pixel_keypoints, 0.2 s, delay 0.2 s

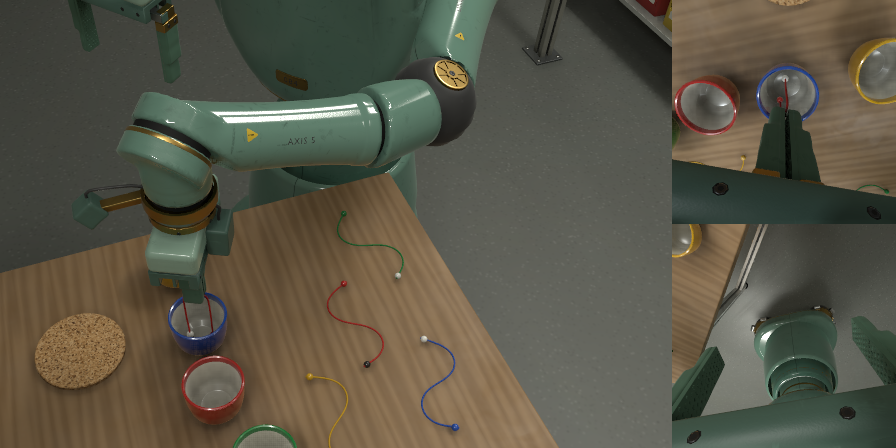R -243 -200 929, -3 67 74, -88 -37 30, 110. L -149 68 831, -4 67 74, 8 -74 67, 2. Camera 771, 3 -67 -74

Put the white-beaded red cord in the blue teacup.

L351515536363609534359638531
